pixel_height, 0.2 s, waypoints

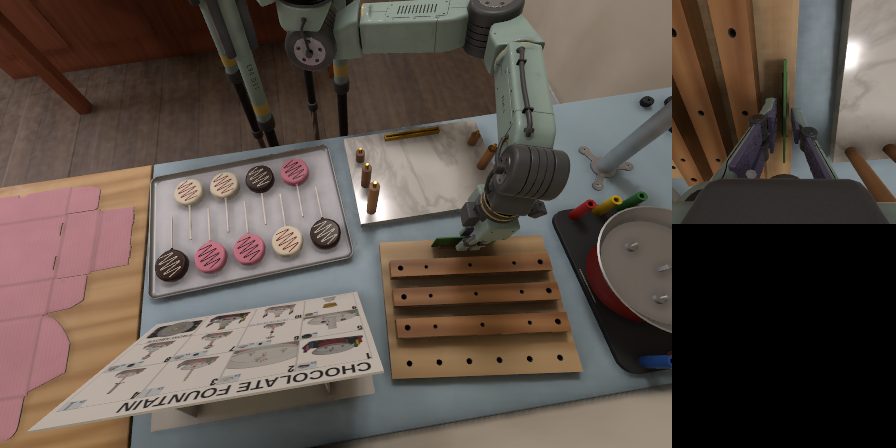R 245 630 238, 0 100 0, -4 0 100, 18. Base. Camera 694, -3 92 40, 100 4 0

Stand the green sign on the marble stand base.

R467237064500499500482 B500500500
